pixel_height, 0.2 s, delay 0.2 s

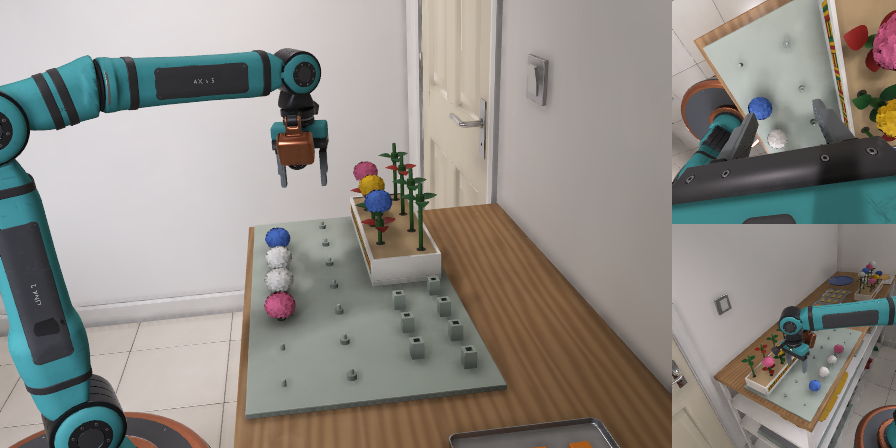R -96 443 1298, 0 100 0, 100 0 -6, 72. Camera 595, -3 39 92, 100 7 0

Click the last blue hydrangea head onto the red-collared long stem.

R277215087500483500500
